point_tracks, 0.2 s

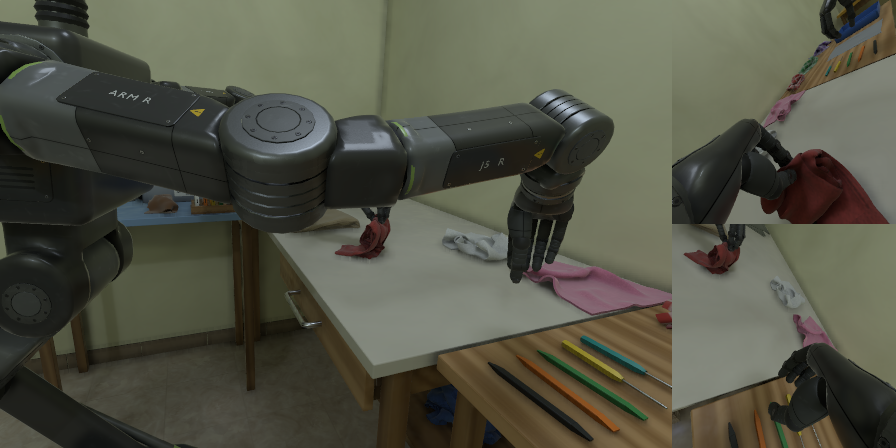R 265 63 557, -4 96 26, 42 -22 88, 37, tips 15 21 124, 21 73 125, 4 73 125, -12 73 122, -28 75 109. L 114 -14 992, 29 95 9, -85 21 49, 2, tips 15 -33 124, 21 -50 125, 8 -50 127, -13 -48 122, -28 -49 109. Base. Camera 1139, 4 -96 -26
0: (529.9, 184.8, 0.525)
1: (515.7, 272.5, 0.532)
2: (515.8, 259.9, 0.582)
3: (0.015, 0.021, 0.124)
4: (0.021, 0.073, 0.125)
5: (0.004, 0.073, 0.125)
6: (-0.012, 0.073, 0.122)
7: (-0.028, 0.075, 0.109)
10: (365.8, 173.5, 0.981)
11: (375.0, 218.7, 0.997)
12: (382.5, 216.9, 0.987)
13: (0.015, -0.033, 0.124)
14: (0.021, -0.050, 0.125)
15: (0.008, -0.050, 0.127)
16: (-0.013, -0.048, 0.122)
17: (-0.028, -0.049, 0.109)
base: (0.000, 0.000, 0.000)

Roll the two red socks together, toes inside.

0: (529.8, 184.7, 0.525)
1: (515.6, 272.4, 0.532)
2: (515.7, 259.7, 0.582)
5: (0.004, 0.072, 0.125)
6: (-0.012, 0.072, 0.121)
7: (-0.027, 0.076, 0.109)
10: (362.0, 173.1, 0.983)
11: (373.6, 217.8, 0.997)
12: (380.4, 215.7, 0.987)
13: (0.019, -0.066, 0.109)
14: (0.019, -0.031, 0.116)
15: (0.005, -0.038, 0.120)
16: (-0.013, -0.047, 0.122)
17: (-0.027, -0.049, 0.109)
